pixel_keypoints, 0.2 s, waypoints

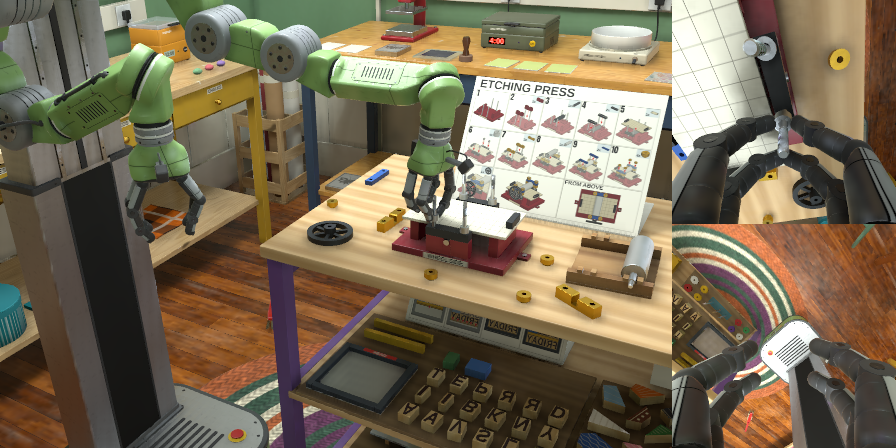R -276 4 1214, 4 90 43, -95 17 -27, 48, tips 18 -32 146, 18 32 147, -18 32 146, -18 -32 147. L 180 -28 1464, -3 87 50, -72 32 -61, 12, tips 19 13 146, 18 -15 146, -18 -6 144, -18 6 143. Base. Camera 715, -4 -90 -43

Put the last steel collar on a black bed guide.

R322400500354496501310507500t500499500i500500500m500500500r500500500 L595399502586483504592479499t500488495i501518492m500510495r500490495 B500500500
